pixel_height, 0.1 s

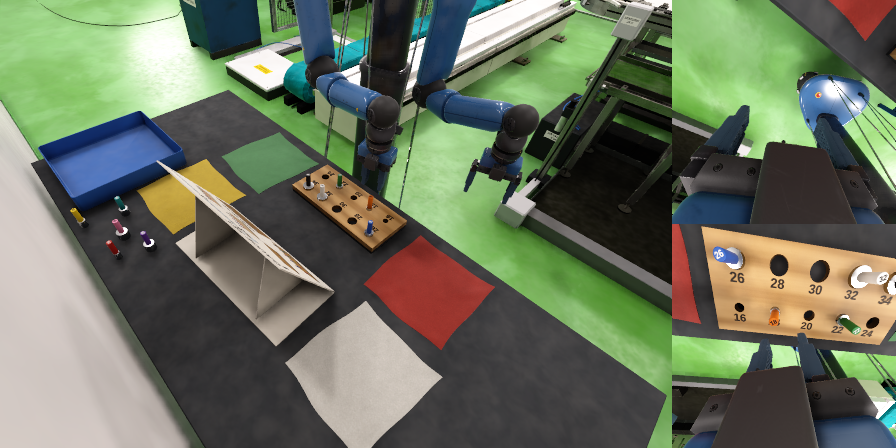R 128 679 764, 0 100 1, -88 -1 48, 38. L 438 665 719, 0 100 0, -91 0 42, 94. Base. Camera 786, 2 75 66, 100 -3 0

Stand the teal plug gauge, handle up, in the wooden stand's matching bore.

R371180108500500500500 L484190122500500500500 B491458548
